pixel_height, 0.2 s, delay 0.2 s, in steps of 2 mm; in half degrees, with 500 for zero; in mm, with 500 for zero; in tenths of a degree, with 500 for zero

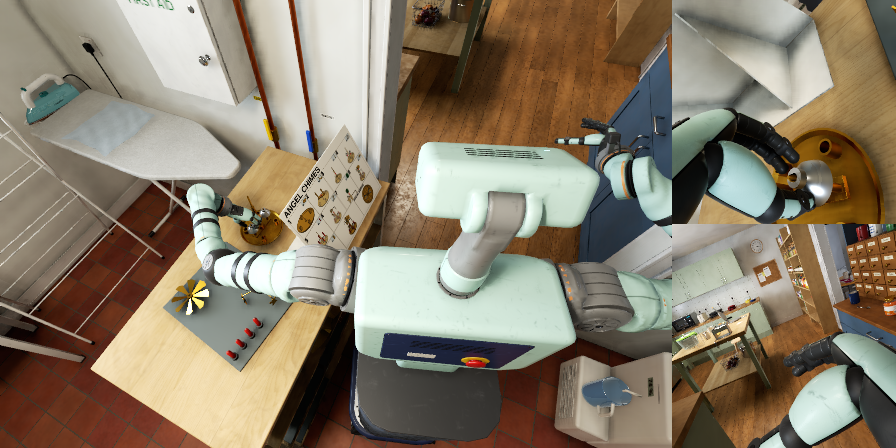R 535 570 618, -52 37 77, 82 -3 57, 81, tips 13 -10 103, 18 89 104, 3 90 105. L -356 932 622, 1 99 15, -100 1 0, 26, tips 13 -20 105, 21 -58 106, 6 -59 106. Base. Camera 1871, -5 83 55, 100 6 0

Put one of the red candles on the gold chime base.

R572130651 L244216503500503507501t500500500i500500500m500500500 B500500500
